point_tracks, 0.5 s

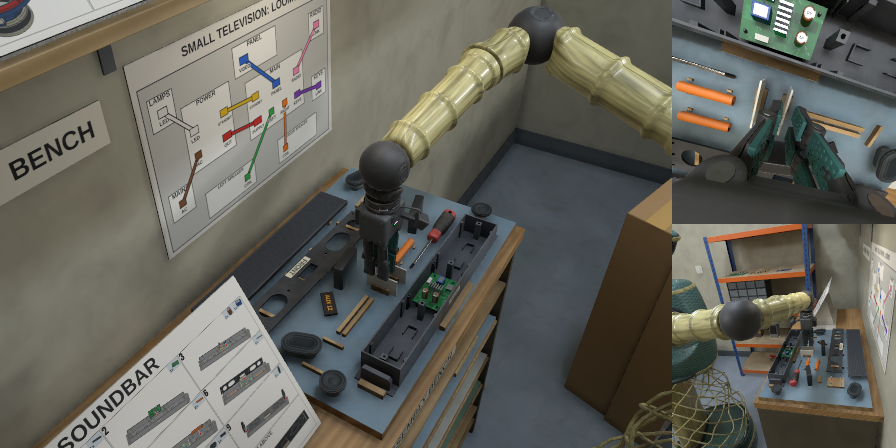R 86 81 1197, 1 78 62, -53 54 -66, 15. Base. Camera 897, -1 -78 -62
0: (381.1, 215.8, 1.122)
1: (383.2, 259.1, 1.209)
2: (374.6, 269.5, 1.186)
base: (0.000, 0.000, 0.000)

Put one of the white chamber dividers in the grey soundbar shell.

0: (383.3, 222.7, 1.131)
1: (385.3, 265.2, 1.217)
2: (376.6, 275.8, 1.194)
